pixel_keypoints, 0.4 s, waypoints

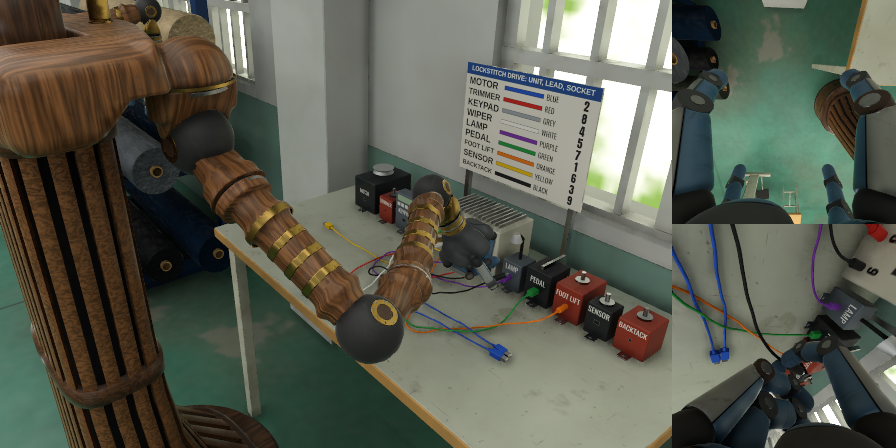R 364 135 1335, 57 71 42, 82 -54 -20, 0, tips 0 33 125, 9 -1 163, -1 -29 69, -9 0 163. L -572 -405 1880, 2 89 45, 99 4 -13, 195, tips 0 110 179, 110 0 179, 0 -110 179, -110 0 179. Base. Camera 1640, -2 -89 -45

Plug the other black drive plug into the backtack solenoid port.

R663557461683619456692614454t500501498i487500489m501503491r513500489 L321261500 B500500500
